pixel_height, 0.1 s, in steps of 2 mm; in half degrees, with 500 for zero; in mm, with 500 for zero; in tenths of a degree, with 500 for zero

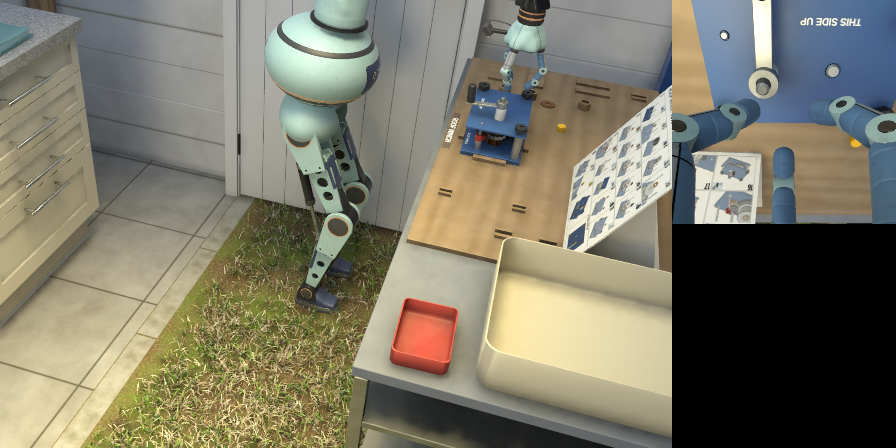R 485 729 1607, 0 100 0, 71 0 70, 41, tips 0 -29 147, 25 14 146, -25 14 147. Base. Camera 1755, 5 59 80, 100 -8 0

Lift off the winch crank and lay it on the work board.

R508079517500500501501i500500500m500500500 B500500500
